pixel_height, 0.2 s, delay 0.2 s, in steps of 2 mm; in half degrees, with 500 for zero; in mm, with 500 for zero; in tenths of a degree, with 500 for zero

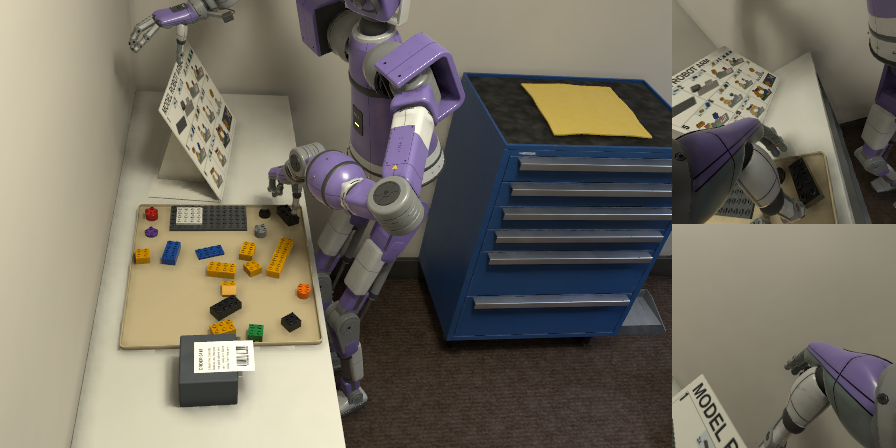R -356 784 1610, -35 92 -19, -82 -39 -42, 96, tips 15 -12 123, 21 106 124, 4 106 125, -13 107 122. L -12 1069 1431, 0 100 0, 54 0 -84, 72, tips 15 -3 124, 24 -90 125, 7 -90 125, -10 -40 66. Base. Camera 1990, 7 62 78, 99 -11 0

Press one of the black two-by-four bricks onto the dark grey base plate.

R157053603500500500500t500500500r500500500 L287202458500499500499t500499500i500500500m500500501r500500500 B500500500
